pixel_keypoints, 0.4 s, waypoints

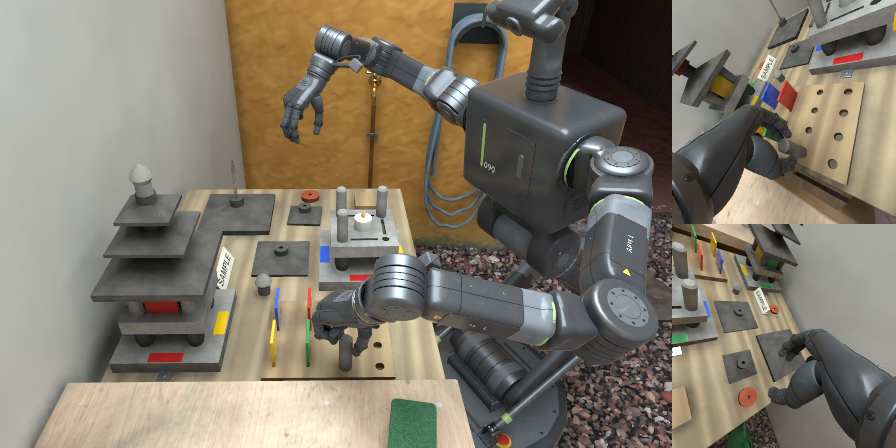R -75 -222 1218, 0 83 56, -76 37 -54, 51, tips 15 13 124, 24 79 125, 6 80 125, -10 40 66, -22 39 59. L 17 197 828, 0 83 56, 72 39 -58, 29, tips 15 -25 124, 24 -69 125, 7 -69 125, -10 -40 66, -22 -39 59. Base. Camera 700, 0 -83 -56

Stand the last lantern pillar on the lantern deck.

R467293500t500500500i500500500m500500500r500500500l500500500 L510594502518684505502666498t500494499i500508499m499505500r500500500l501500500 B500500500
